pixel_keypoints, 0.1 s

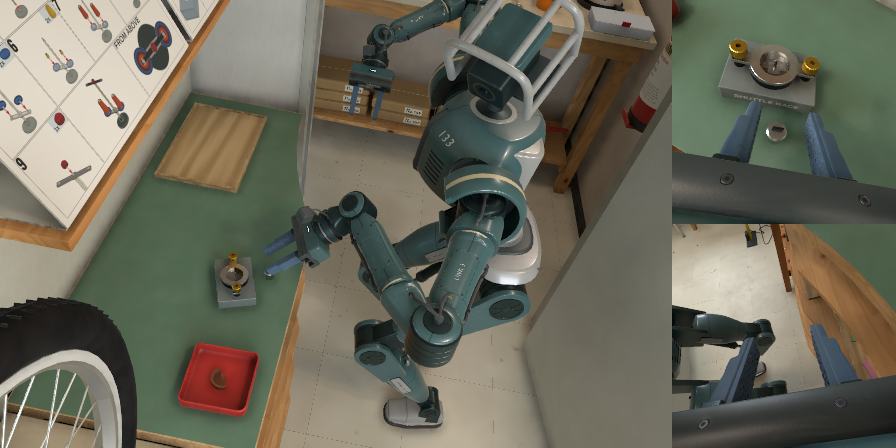R 71 -288 1567, -22 96 -16, -98 -22 4, 50. L -132 72 1242, -84 47 27, -19 -72 66, 42. Base. Camera 1009, 11 -69 -72

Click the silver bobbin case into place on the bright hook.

R536269500539337500513328500 L482515505433541503436571508 B500500500
